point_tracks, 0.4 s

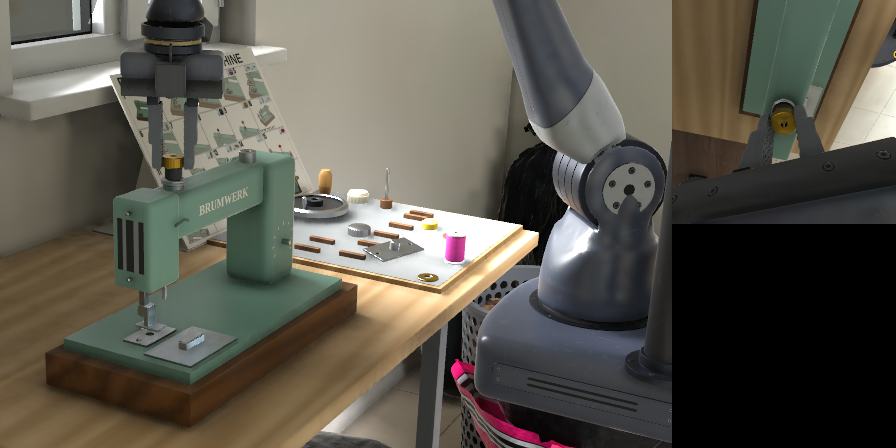R -186 -76 1238, -4 96 29, 100 2 7, 24. Base. Camera 558, 4 -95 -29
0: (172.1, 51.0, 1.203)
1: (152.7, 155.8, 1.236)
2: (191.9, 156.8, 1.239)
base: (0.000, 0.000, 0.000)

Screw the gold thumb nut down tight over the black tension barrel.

0: (172.9, 50.5, 1.203)
1: (167.5, 154.1, 1.245)
2: (177.7, 157.6, 1.231)
